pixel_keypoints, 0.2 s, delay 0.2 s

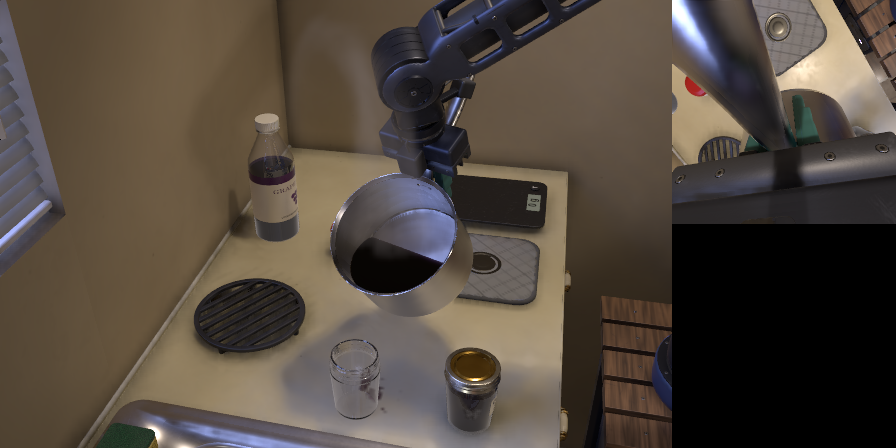R 142 -48 1080, 25 62 74, 80 30 -52, 21. Camera 789, -4 -84 -54

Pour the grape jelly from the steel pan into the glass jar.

R561398459577466465590472475
